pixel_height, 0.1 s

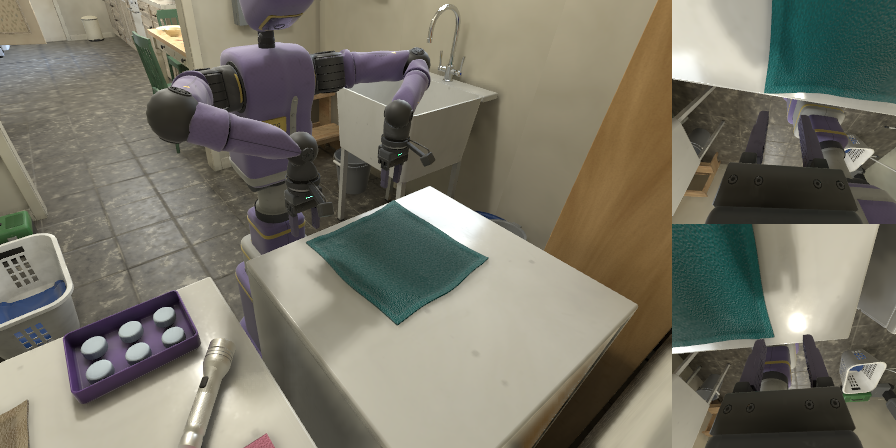R -57 485 645, 2 100 -4, -80 -1 -60, 42. L 151 487 856, 0 100 0, -78 0 -63, 34. Camera 570, 1 59 80, 100 -2 0

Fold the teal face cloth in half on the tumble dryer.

R313220072504495502500 L390183070500500500500
